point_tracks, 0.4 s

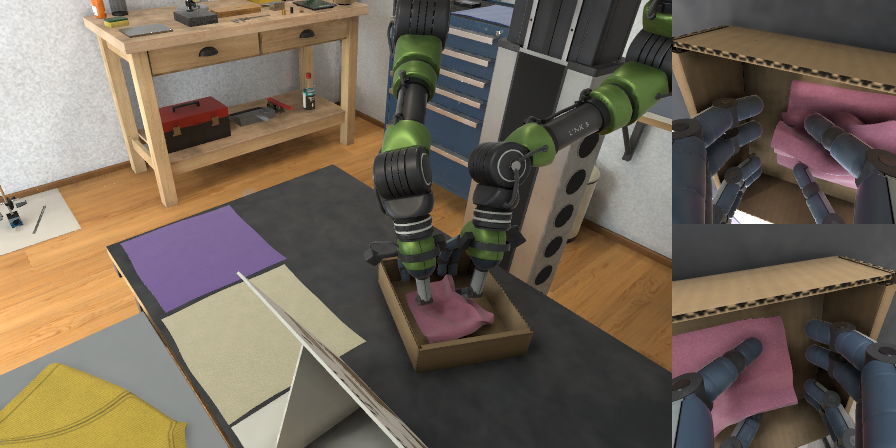R 145 111 867, 12 61 78, -20 -76 62, 34, tips 0 -26 146, 12 25 147, -12 25 147. L 216 104 879, -25 65 72, 20 76 -62, 33, tips 0 26 145, 12 -25 147, -12 -25 147. Base. Camera 617, 1 -82 -58
0: (415.5, 246.8, 0.773)
1: (419.5, 297.3, 0.850)
2: (410.3, 272.2, 0.883)
3: (0.000, -0.026, 0.146)
4: (0.012, 0.025, 0.147)
5: (-0.012, 0.025, 0.147)
10: (483.8, 238.9, 0.793)
11: (457.8, 292.2, 0.863)
12: (447.6, 267.9, 0.896)
13: (0.000, 0.026, 0.145)
14: (0.012, -0.025, 0.147)
15: (-0.012, -0.025, 0.147)
base: (0.000, 0.000, 0.000)

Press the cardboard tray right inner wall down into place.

0: (414.6, 248.7, 0.772)
1: (418.8, 299.2, 0.849)
2: (409.5, 273.7, 0.883)
10: (484.5, 239.9, 0.793)
11: (458.5, 293.3, 0.863)
12: (448.0, 268.2, 0.897)
13: (0.000, 0.027, 0.146)
